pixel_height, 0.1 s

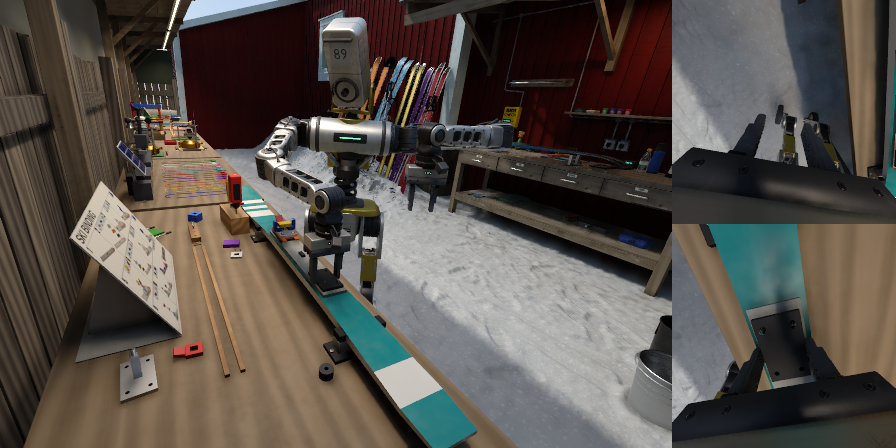R -3 433 744, -1 100 1, -88 0 -47, 57. L 268 281 914, 0 100 0, -100 0 4, 50. Base. Camera 515, 2 36 93, 100 -6 0

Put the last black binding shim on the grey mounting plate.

R324275083500500500510
